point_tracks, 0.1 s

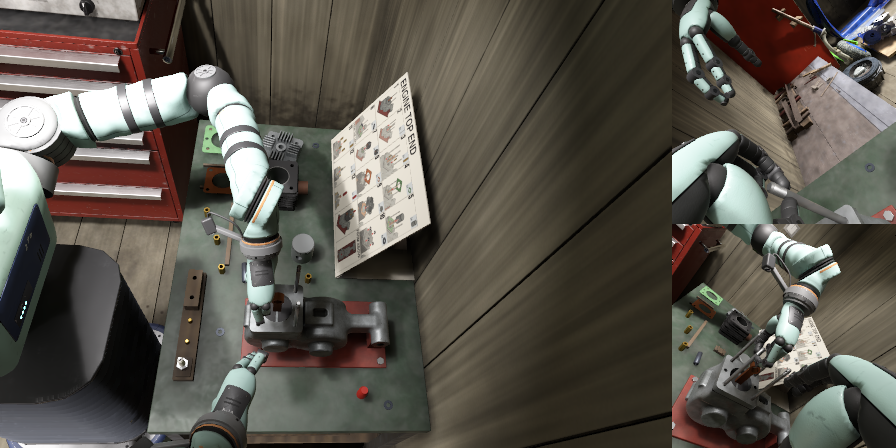R -134 237 678, -6 34 94, 37 -87 33, 81, tips 13 -10 103, 18 89 104, 3 90 105. L -132 142 811, -12 54 83, -22 -83 51, 2, tips 13 -29 91, 15 -49 92, 5 -38 53. Base. Camera 1797, 13 -51 -85
0: (228.0, 388.5, 0.565)
1: (225.3, 424.9, 0.661)
2: (256.0, 355.5, 0.695)
3: (0.013, -0.010, 0.103)
4: (0.018, 0.089, 0.104)
5: (0.003, 0.090, 0.105)
10: (256.8, 274.6, 0.711)
11: (256.9, 300.2, 0.817)
12: (258.6, 311.9, 0.806)
13: (0.013, -0.029, 0.091)
14: (0.015, -0.049, 0.092)
15: (0.005, -0.038, 0.053)
base: (0.000, 0.000, 0.000)

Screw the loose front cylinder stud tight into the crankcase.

0: (228.6, 389.9, 0.565)
1: (225.7, 426.0, 0.661)
2: (256.4, 356.5, 0.695)
10: (255.4, 273.9, 0.711)
11: (254.4, 299.8, 0.816)
12: (261.0, 312.7, 0.805)
13: (0.014, -0.026, 0.091)
14: (0.014, -0.053, 0.092)
15: (0.005, -0.037, 0.058)
